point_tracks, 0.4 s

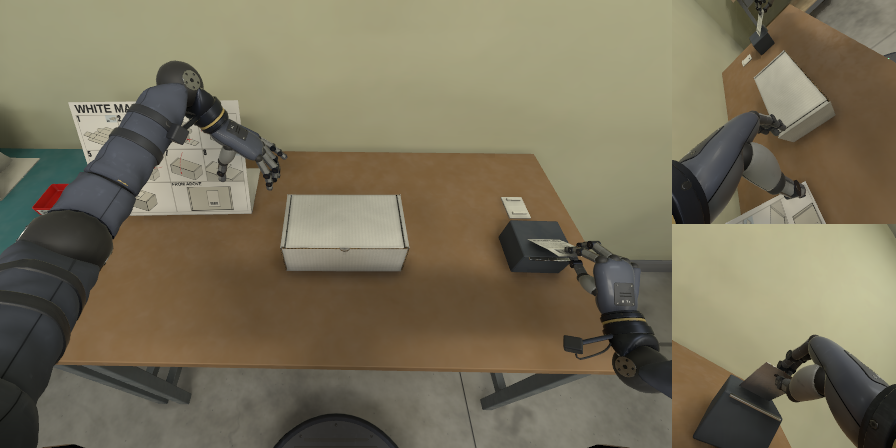R 495 62 643, 3 -40 92, 2 -92 -40, 0, tips 15 42 123, 23 52 125, 6 53 125, -10 41 58, -21 40 52. L -199 -98 687, -18 61 77, -98 -11 -14, 88, tips 15 5 124, 24 -98 125, 7 -98 125, -13 -111 120, -38 -123 85. Base. Head 0 52. Camera 1483, 0 -62 -79
0: (619.5, 286.9, 0.533)
1: (571.1, 257.2, 0.647)
2: (574.3, 248.8, 0.639)
3: (0.015, 0.042, 0.123)
4: (0.023, 0.052, 0.125)
5: (0.006, 0.053, 0.125)
6: (-0.010, 0.041, 0.058)
7: (-0.021, 0.040, 0.052)
10: (242.7, 134.0, 0.595)
11: (220.6, 175.7, 0.680)
12: (270.2, 181.9, 0.695)
13: (0.015, 0.005, 0.124)
14: (0.024, -0.098, 0.125)
15: (0.007, -0.098, 0.125)
16: (-0.013, -0.111, 0.120)
17: (-0.038, -0.123, 0.085)
base: (0.000, 0.000, 0.000)
head: (0.000, 0.908)

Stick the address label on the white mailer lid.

0: (594.7, 267.4, 0.495)
1: (551.3, 239.4, 0.608)
2: (554.8, 230.2, 0.600)
3: (0.016, 0.054, 0.119)
4: (0.021, 0.044, 0.122)
5: (0.005, 0.047, 0.121)
6: (-0.010, 0.042, 0.056)
7: (-0.021, 0.041, 0.052)
10: (242.7, 134.1, 0.595)
11: (220.6, 175.7, 0.681)
12: (270.2, 181.9, 0.695)
13: (0.015, 0.005, 0.125)
15: (0.007, -0.097, 0.125)
16: (-0.012, -0.111, 0.120)
head: (0.003, 0.905)
